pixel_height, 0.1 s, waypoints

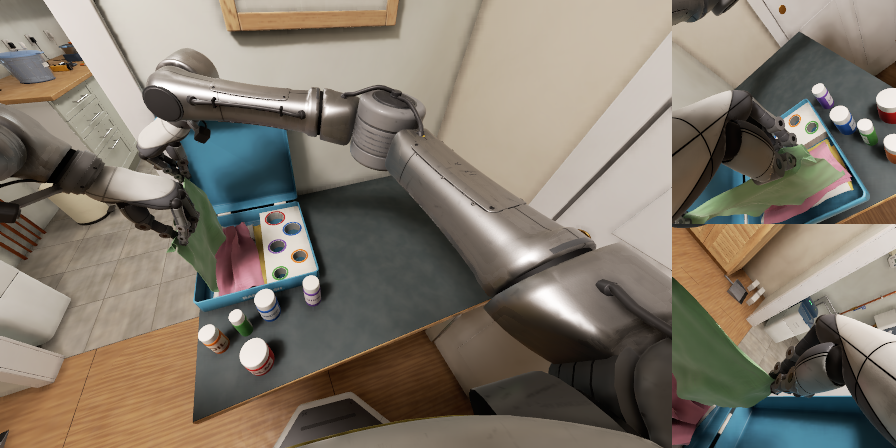R -369 304 459, -11 95 30, -94 0 -33, 0, tips 17 43 136, 26 54 135, 5 52 135, -11 51 132. L -299 326 286, -2 100 4, -94 0 -34, 0, tips 18 -45 133, 30 -54 135, 7 -55 135, -11 -51 131. Base. Head -12 46. Camera 561, 0 72 69, 100 0 0

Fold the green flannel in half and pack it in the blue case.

R175168271500500500500t505536484i495483492m500492495r500500500 L173230248499500501500t503472486i490516491m499509495r500499501 B500500500 E499500
